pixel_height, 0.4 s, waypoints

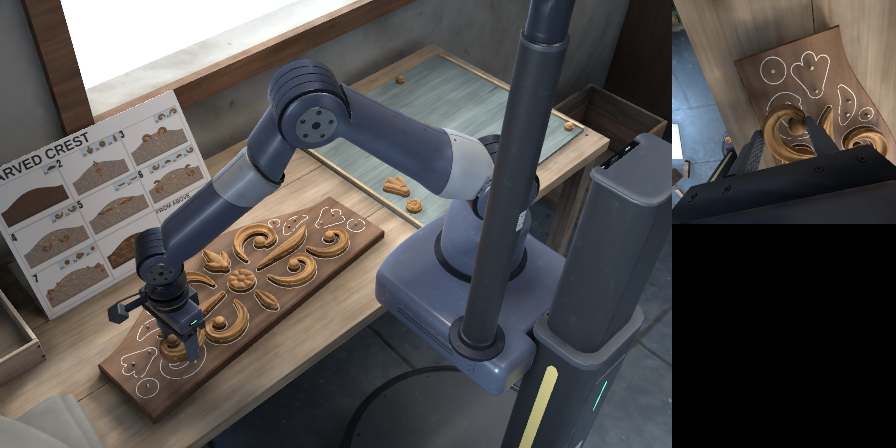R -266 1052 768, 0 100 0, -74 0 67, 59. Base. Camera 1136, 0 70 71, 100 0 0

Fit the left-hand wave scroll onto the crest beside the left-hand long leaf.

R178343083500500500490
